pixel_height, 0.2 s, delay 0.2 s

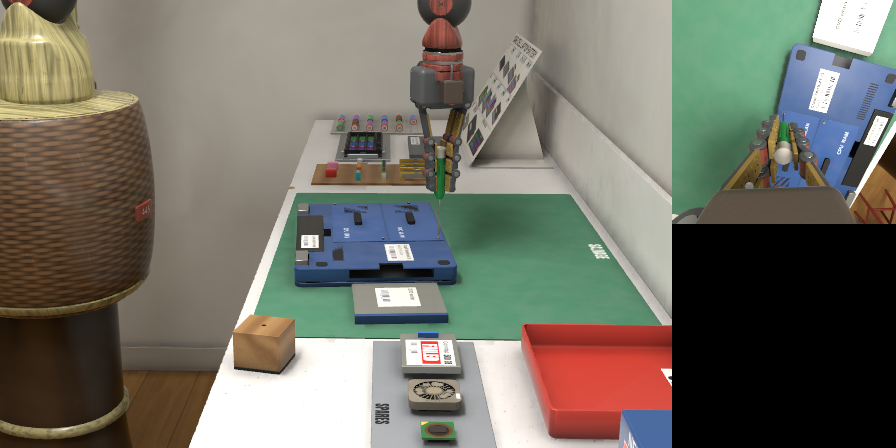R 163 377 1545, -1 100 0, -96 -1 -29, 13. Base. Camera 511, 0 28 96, 100 1 0

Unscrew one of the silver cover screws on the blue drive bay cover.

R438180130501389500487 B500500500
